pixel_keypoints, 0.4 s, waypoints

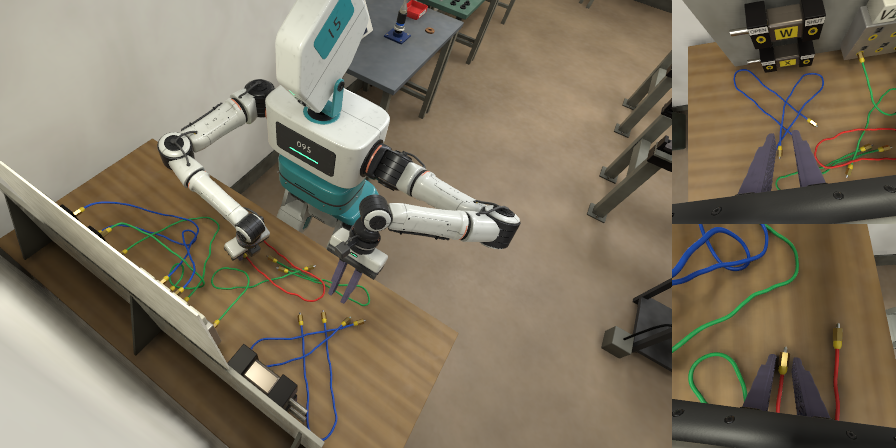R -303 97 1217, -29 33 90, 74 -52 43, 26. L 8 173 926, -29 76 58, -82 -51 26, 26. Base. Camera 1095, 9 -57 -82

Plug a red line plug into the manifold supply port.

R410527500405545505410540495 L517551500 B500500500
